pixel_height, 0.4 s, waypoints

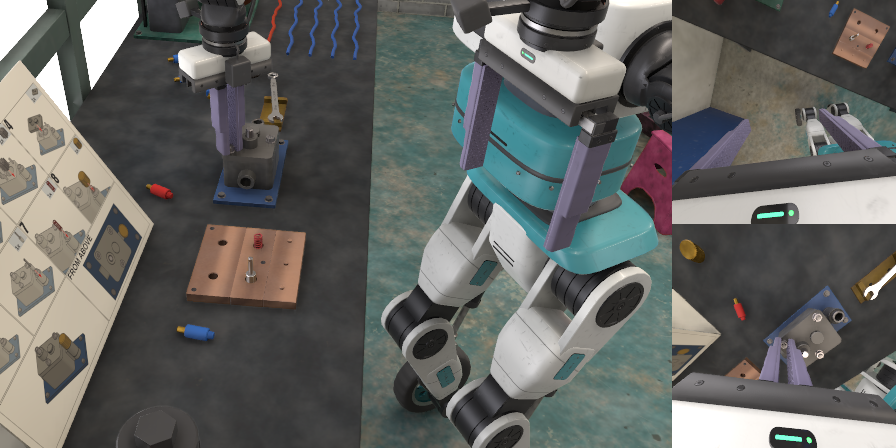R -132 643 979, 0 100 0, 80 0 61, 12. L 197 422 577, 0 100 0, -44 0 90, 128. Base. Camera 727, 4 63 78, 100 -6 0

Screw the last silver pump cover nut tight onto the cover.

R228142084500608500488 L512193305 B500500500
